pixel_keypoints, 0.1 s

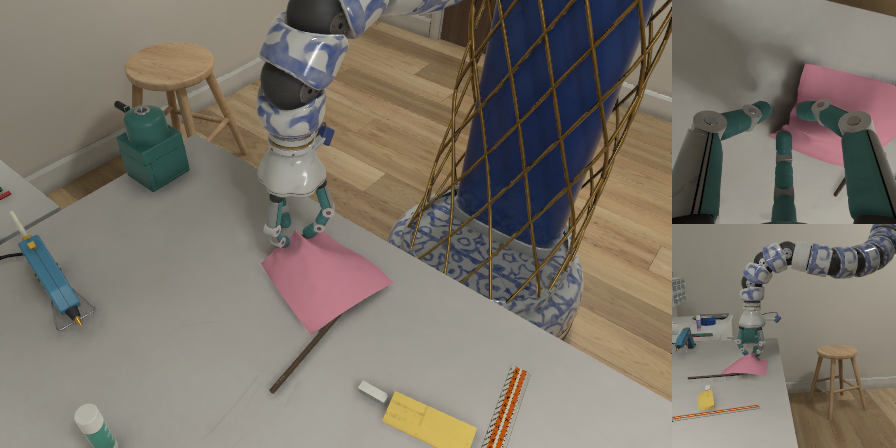R -64 8 828, -4 74 67, 51 59 -62, 30, tips 0 -23 147, 20 11 146, -20 11 147. Camera 618, 1 -72 -69

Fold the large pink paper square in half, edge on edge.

R455404495448486497465519494t500500500i500500501m500500500
